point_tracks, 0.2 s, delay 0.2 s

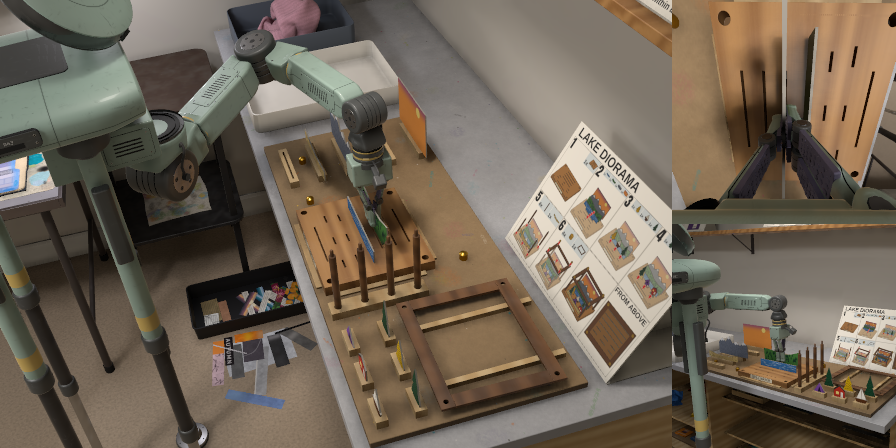R 81 -20 1669, 10 80 59, -96 23 -15, 2. Base. Camera 1126, -9 -77 -63
0: (368.4, 166.0, 1.599)
1: (377.6, 212.4, 1.671)
2: (367.8, 214.7, 1.667)
base: (0.000, 0.000, 0.000)

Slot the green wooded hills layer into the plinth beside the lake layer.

0: (367.1, 168.1, 1.602)
1: (376.0, 214.3, 1.674)
2: (367.1, 216.4, 1.671)
